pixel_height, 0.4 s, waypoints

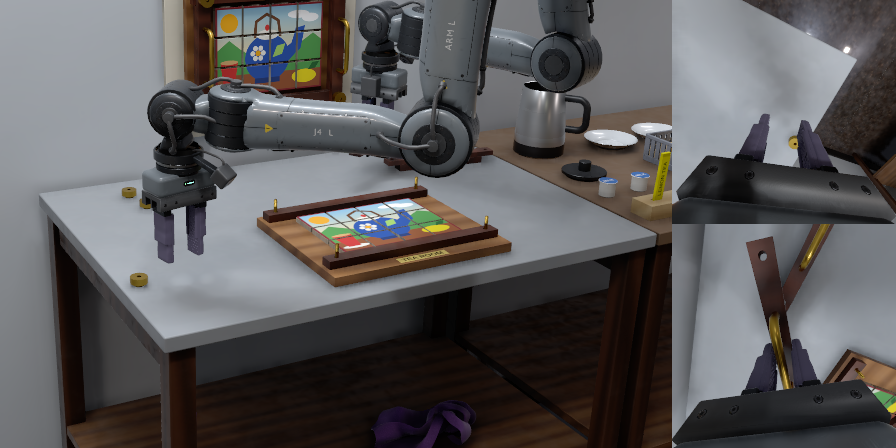R 98 615 2033, 0 100 1, 88 0 -47, 24. L -202 636 1489, 0 100 0, -75 0 -66, 40. Base. Camera 707, 1 37 93, 100 -3 0

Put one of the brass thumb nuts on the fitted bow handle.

R349155092499452501476 L167246070500509500500 B500500500
